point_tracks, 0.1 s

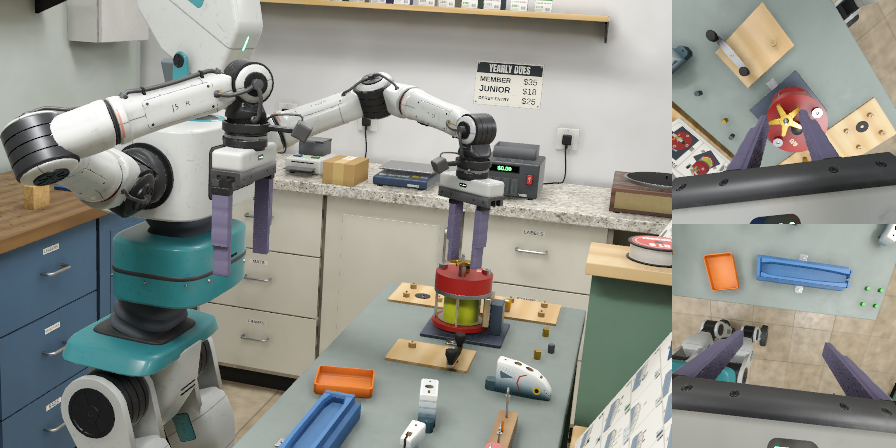R -140 48 1409, -5 97 23, -33 20 -92, 128. L 256 69 1875, -6 97 24, -65 -21 73, 50. Base. Camera 654, 5 -97 -23
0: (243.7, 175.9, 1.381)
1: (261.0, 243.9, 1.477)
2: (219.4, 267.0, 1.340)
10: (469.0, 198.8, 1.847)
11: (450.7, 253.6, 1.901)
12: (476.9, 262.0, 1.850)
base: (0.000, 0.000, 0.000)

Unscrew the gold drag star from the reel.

0: (243.9, 176.0, 1.381)
1: (261.2, 244.0, 1.477)
2: (219.6, 267.1, 1.340)
10: (469.8, 198.7, 1.848)
11: (442.6, 254.0, 1.894)
12: (486.6, 261.3, 1.859)
